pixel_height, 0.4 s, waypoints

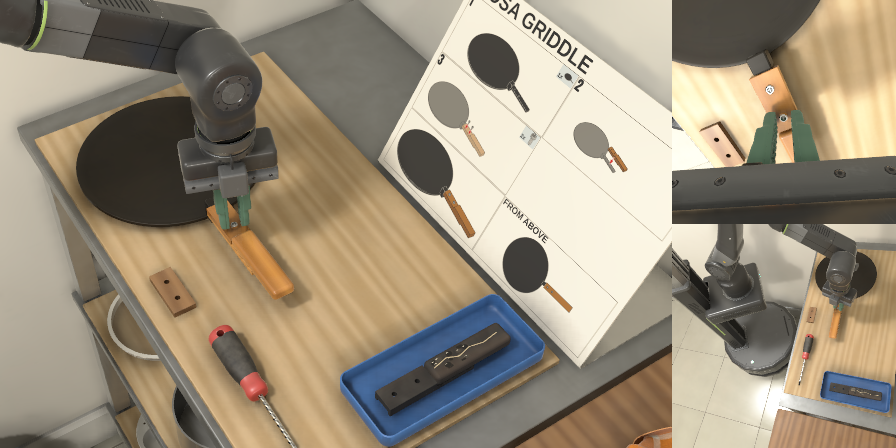R -128 927 877, -1 100 0, 97 1 24, 14. Camera 996, 0 73 68, 100 0 0

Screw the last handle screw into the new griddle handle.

R233216066500414499500
